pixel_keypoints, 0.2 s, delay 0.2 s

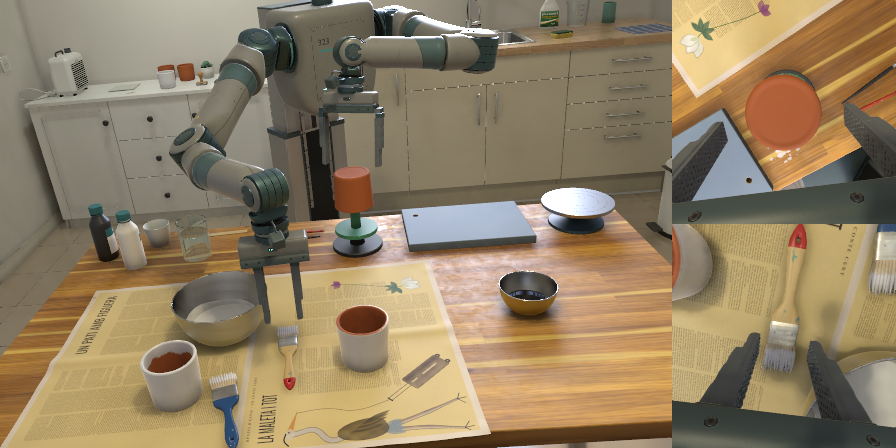R -104 176 1177, 9 92 39, -99 12 -6, 52. L 39 -158 1482, 3 96 27, -92 -8 38, 128. Base. Camera 731, -9 -90 -43

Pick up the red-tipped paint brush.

R441569507467646506431653506 L510336481502404490527410500 B500500500
